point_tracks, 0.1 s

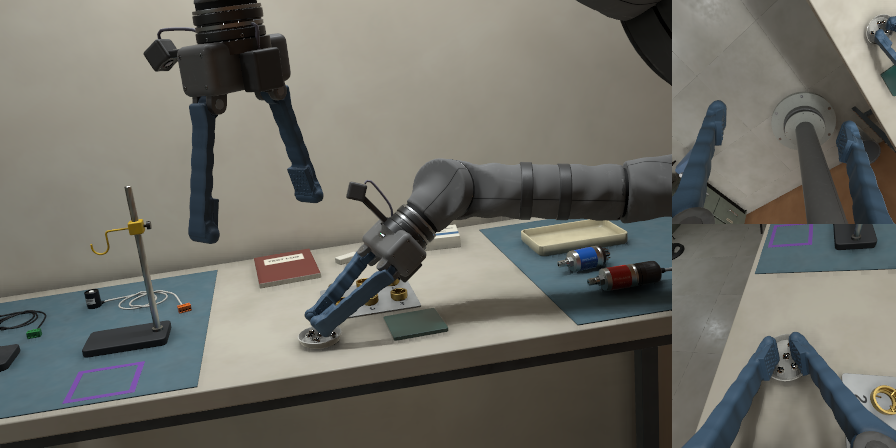R -20 130 1022, -70 71 -6, -30 -22 93, 13. L -75 -14 737, 13 95 27, 66 -28 69, 124. Camera 1228, -13 -95 -27
0: (382.4, 255.8, 1.030)
1: (323.7, 323.1, 1.007)
2: (316.8, 314.9, 1.038)
10: (238.3, 84.8, 0.704)
11: (309.0, 189.7, 0.787)
12: (200.3, 230.1, 0.687)

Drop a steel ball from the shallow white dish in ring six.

0: (382.3, 259.5, 1.030)
1: (323.6, 326.9, 1.008)
2: (316.7, 318.5, 1.038)
10: (238.1, 84.9, 0.704)
11: (308.8, 189.8, 0.787)
12: (200.2, 230.3, 0.687)
